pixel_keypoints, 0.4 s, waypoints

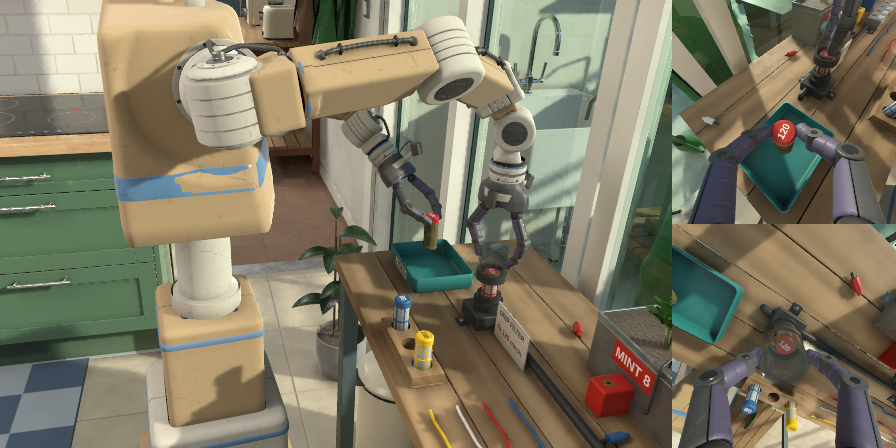R 284 55 1125, -2 90 43, 68 33 -66, 43, tips 0 -30 145, 0 30 146. L 195 -15 1288, 60 79 -10, -58 34 -74, 24, tips 0 20 146, 0 -20 146. Base. Camera 671, 2 -90 -44

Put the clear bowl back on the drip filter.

R664471509643554504666568514t500528489i500461483 L558419500590492504596484495t500494498i500510497 B500500500
